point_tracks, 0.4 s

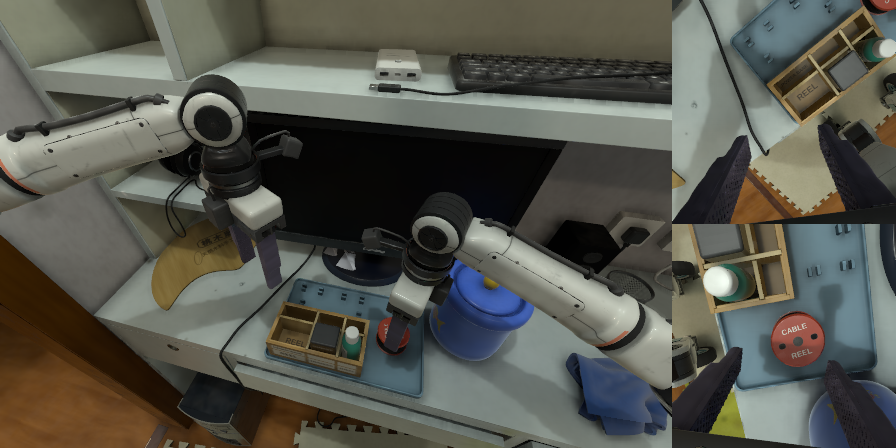R 124 188 520, -3 73 68, 54 -56 63, 81. L -129 72 467, 0 74 67, 72 47 -52, 66. Base. Head 14 42. Camera 607, 0 -74 -67
0: (415.1, 285.7, 0.438)
1: (389.7, 344.8, 0.488)
2: (410.6, 302.6, 0.552)
10: (243.7, 210.8, 0.387)
11: (274.6, 280.1, 0.445)
12: (245.2, 252.2, 0.489)
base: (0.000, 0.000, 0.000)
head: (0.244, 0.733)

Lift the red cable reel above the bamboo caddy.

0: (406.0, 286.8, 0.475)
1: (386.5, 343.3, 0.523)
2: (403.7, 302.2, 0.588)
10: (243.9, 210.6, 0.386)
11: (274.8, 279.9, 0.444)
12: (245.2, 252.1, 0.489)
